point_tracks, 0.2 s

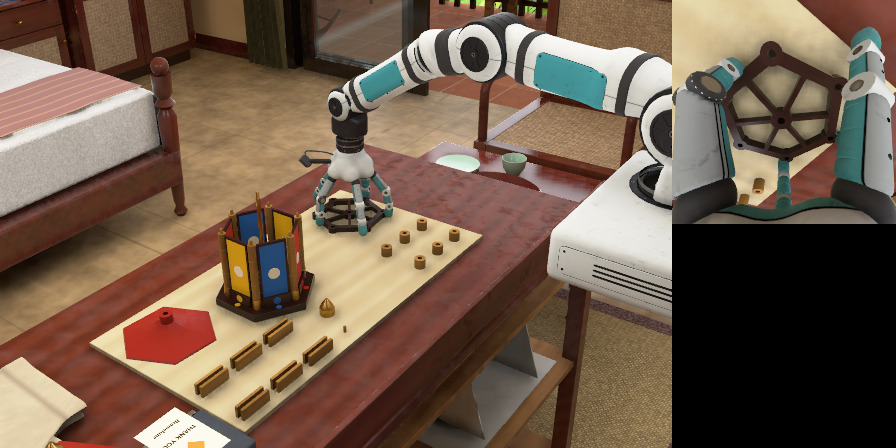R 35 -30 1803, 3 87 49, 87 -27 42, 144, tips 0 -79 148, 101 -33 139, 48 65 147, -47 64 147, -101 -33 138. Base. Camera 875, -4 -87 -49
0: (349.5, 159.6, 1.745)
1: (318.3, 219.1, 1.769)
2: (382.2, 199.8, 1.837)
3: (0.000, -0.079, 0.148)
4: (0.101, -0.033, 0.139)
5: (0.048, 0.065, 0.147)
6: (-0.047, 0.064, 0.147)
7: (-0.101, -0.033, 0.138)
base: (0.000, 0.000, 0.000)

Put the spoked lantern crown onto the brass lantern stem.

0: (349.5, 159.4, 1.744)
1: (321.3, 218.0, 1.772)
2: (379.6, 200.3, 1.834)
3: (0.000, -0.051, 0.149)
4: (0.099, -0.032, 0.141)
5: (0.029, 0.042, 0.149)
6: (-0.029, 0.042, 0.149)
7: (-0.095, -0.031, 0.142)
